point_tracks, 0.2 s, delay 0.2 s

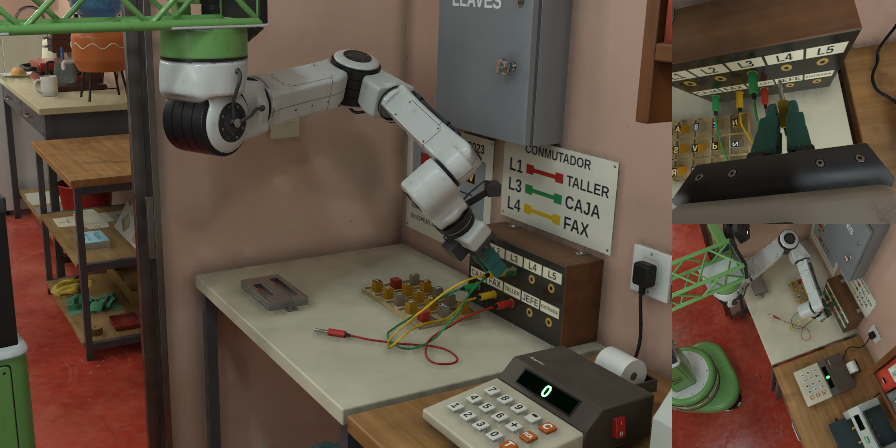R 288 78 1635, 59 62 52, 49 25 -84, 13. Base. Camera 664, 0 -96 -27
0: (459.2, 225.2, 1.572)
1: (487.3, 263.2, 1.648)
2: (498.7, 268.4, 1.621)
base: (0.000, 0.000, 0.000)

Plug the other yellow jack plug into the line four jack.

0: (467.5, 235.5, 1.581)
1: (498.5, 274.7, 1.649)
2: (505.2, 277.9, 1.632)
